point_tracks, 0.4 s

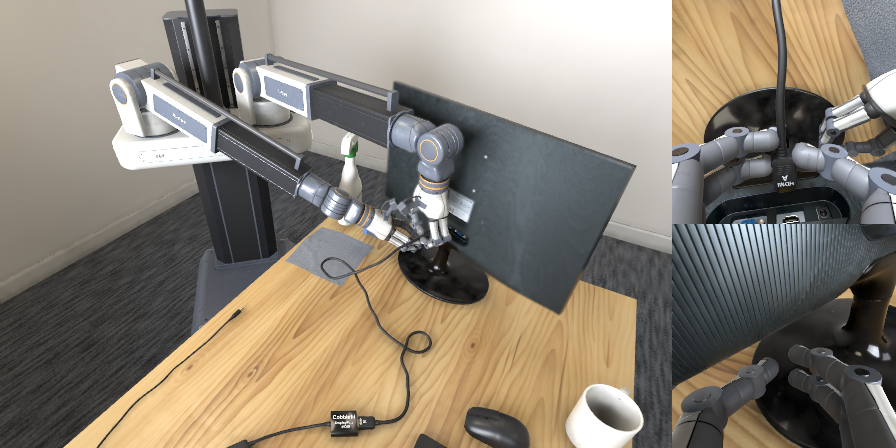R 221 43 1027, 90 39 19, -9 59 -80, 8, tips 0 -14 145, 12 12 147, -12 11 146. L 205 34 887, 3 76 66, -40 -59 70, 11, tips 0 15 129, 12 -12 129, -12 -15 130. Camera 680, -1 -81 -59
0: (378.2, 221.6, 1.004)
1: (416.9, 235.9, 1.038)
2: (417.8, 242.4, 1.016)
3: (0.000, -0.014, 0.145)
4: (0.012, 0.012, 0.147)
5: (-0.012, 0.011, 0.146)
10: (430.4, 196.1, 0.808)
11: (419.7, 233.5, 0.898)
12: (427.3, 241.7, 0.876)
13: (0.000, 0.015, 0.129)
14: (0.012, -0.012, 0.129)
15: (-0.012, -0.015, 0.130)

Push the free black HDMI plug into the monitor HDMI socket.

0: (377.9, 225.4, 1.013)
1: (416.0, 239.5, 1.049)
2: (417.0, 246.5, 1.025)
3: (0.000, -0.014, 0.146)
4: (0.012, 0.013, 0.147)
5: (-0.012, 0.016, 0.148)
10: (430.6, 196.2, 0.808)
11: (421.1, 235.0, 0.894)
12: (426.0, 240.3, 0.880)
13: (0.000, 0.000, 0.119)
14: (0.012, -0.002, 0.124)
15: (-0.012, -0.001, 0.124)
